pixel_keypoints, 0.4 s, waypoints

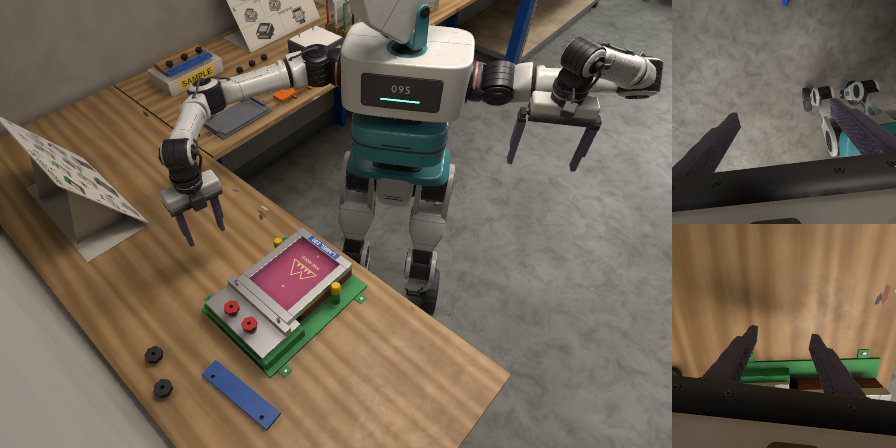R -330 22 1197, 2 67 75, 81 -45 38, 74. L 477 -146 1095, 2 66 75, -98 -15 16, 128. Base. Camera 1026, -2 -66 -75

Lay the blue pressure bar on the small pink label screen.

R358465499353526500386501499 L720342499671399499737411499 B584504558
